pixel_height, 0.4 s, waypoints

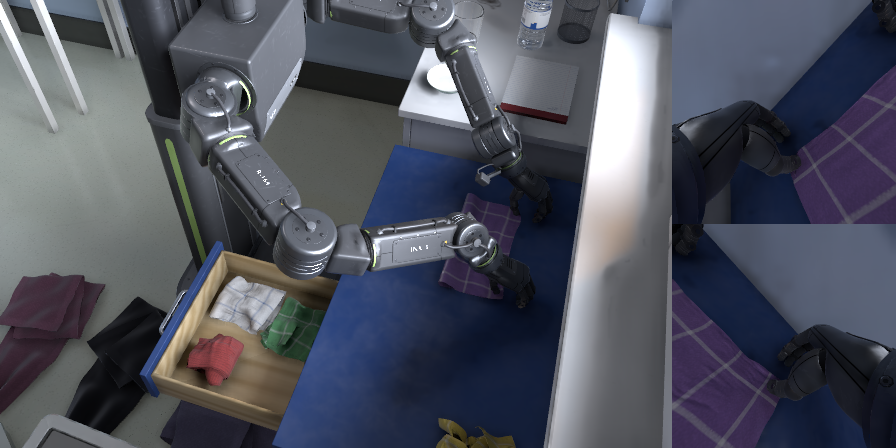R 306 1091 727, 6 100 -1, 98 -6 -19, 30, tips 13 18 104, 18 60 105, 3 61 105, -11 60 102, -23 62 92. L 378 1090 924, 4 100 -3, -89 5 45, 29, tips 13 -18 105, 18 -60 105, 3 -60 105, -11 -60 102, -23 -62 92. Base. Camera 1217, -2 77 64, 100 3 0

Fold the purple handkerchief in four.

R512279166500500500501t500499500i500501500m500500500r500500500l500500500 L530201166500500500501t500501500i500500500m500499501r500500500l500500500 B500500500
